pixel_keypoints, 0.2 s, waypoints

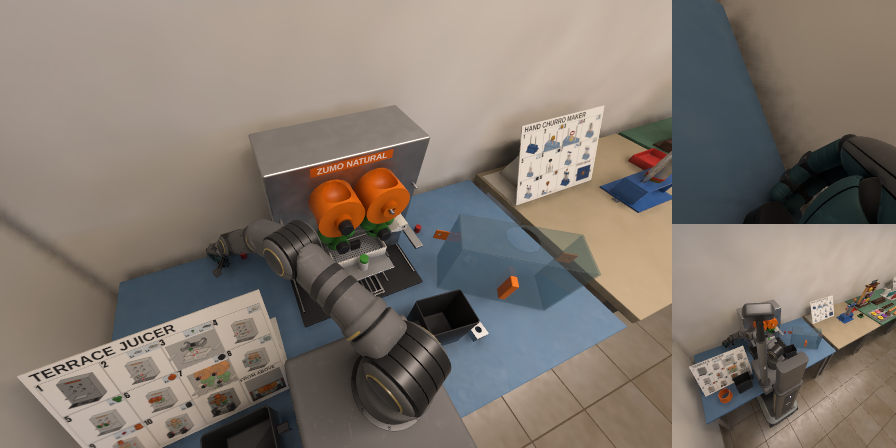R -388 127 895, -6 61 79, -85 -45 28, 35, tips 13 16 104, 18 63 105, 3 63 105. Base. Camera 786, 0 -64 -77

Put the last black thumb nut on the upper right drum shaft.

R374525500390559502380550498t500504500i500495500m500495500 B500500500
